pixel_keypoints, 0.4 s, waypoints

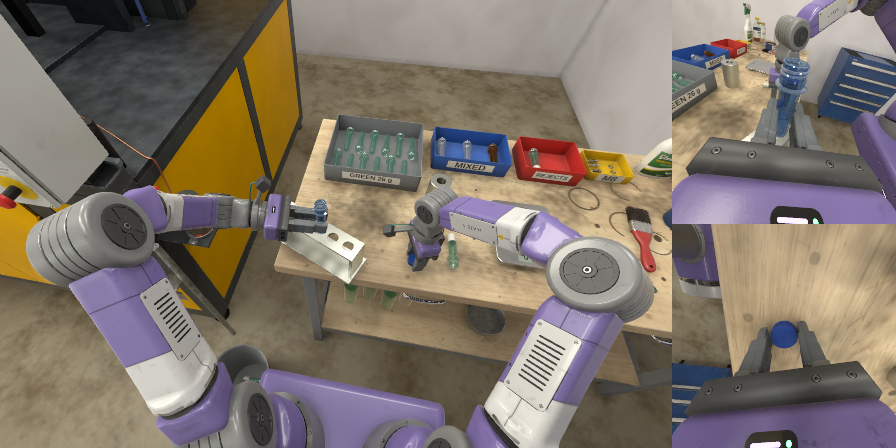R 211 94 834, 0 58 81, -14 -80 58, 39. L -32 -5 703, 98 10 14, -1 81 -58, 21. Camera 748, 0 -58 -81

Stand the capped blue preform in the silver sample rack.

R588513497579556511576545484 L431487500485500509485490491
